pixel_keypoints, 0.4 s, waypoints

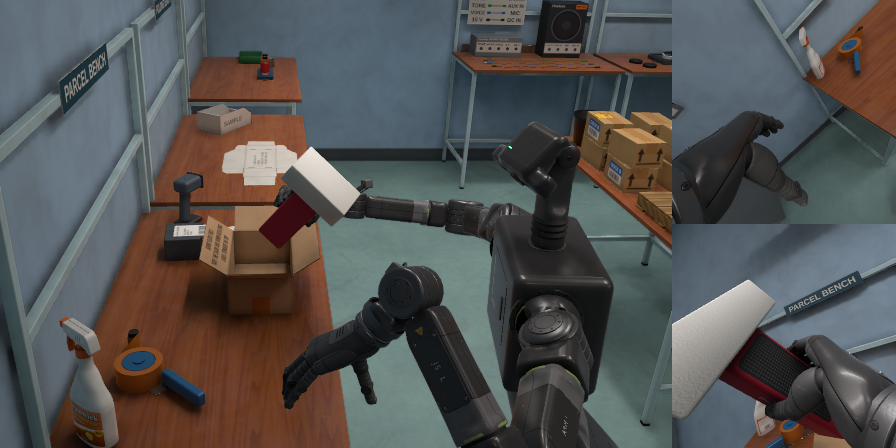R -98 -36 1659, -40 50 -77, -71 -70 -8, 68, tips 14 2 124, 21 85 125, 4 85 126, -12 85 122, -28 90 109. L -7 255 1016, -3 91 42, 100 6 -7, 96, tips 15 12 123, 21 -106 124, 4 -106 125, -13 -107 122, -28 -104 102. Base. Camera 1012, 3 -90 -42

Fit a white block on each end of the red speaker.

R511444533508485528490451526t501545493i500479498m501490498r501495499l502495501 L498650500534755500458746500 B500500500
